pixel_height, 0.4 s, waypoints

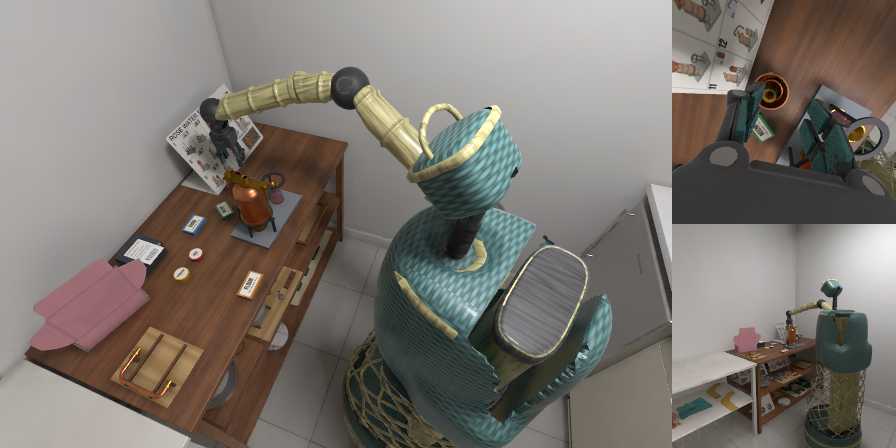R -417 901 1053, 2 99 13, 98 1 -22, 58. Base. Camera 1091, -1 78 62, 100 1 0

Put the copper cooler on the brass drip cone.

R227160170487517503500 B500500500
